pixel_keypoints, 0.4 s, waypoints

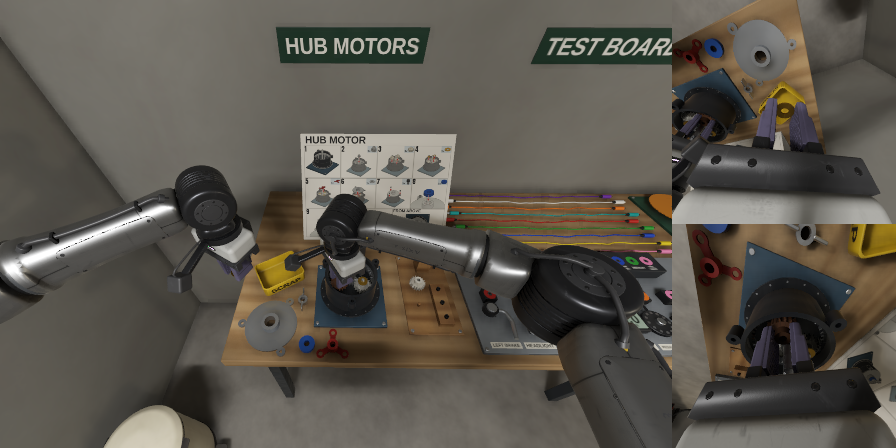R 12 116 589, 1 70 71, -49 -62 61, 17. L -190 83 511, 0 70 72, -86 -36 35, 19. Base. Head 0 46. Camera 608, 0 -70 -72

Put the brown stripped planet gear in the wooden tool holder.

R512474363513545393507536377 L382497500398559493405566507 B500500500
